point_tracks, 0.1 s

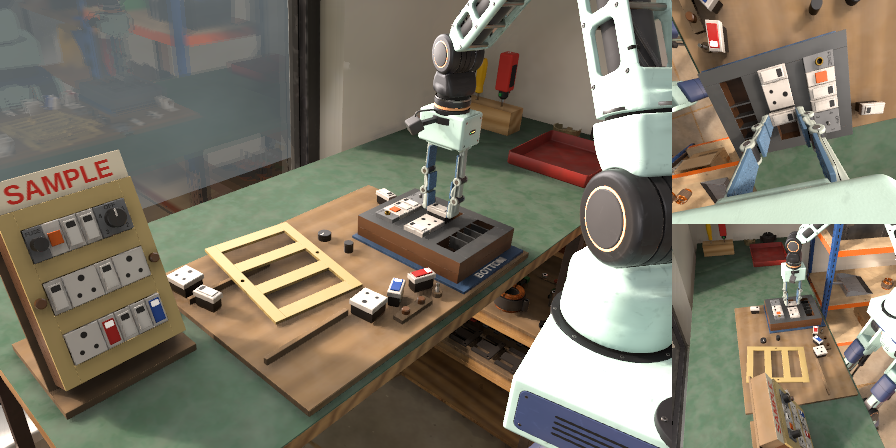R 202 -44 1134, -1 88 48, -71 -35 61, 43. Base. Camera 611, 2 -87 -49
0: (446.9, 141.3, 1.076)
1: (454.0, 205.7, 1.115)
2: (427.1, 195.1, 1.153)
base: (0.000, 0.000, 0.000)

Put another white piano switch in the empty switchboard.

0: (446.0, 150.6, 1.084)
1: (451.2, 213.5, 1.126)
2: (427.9, 203.9, 1.159)
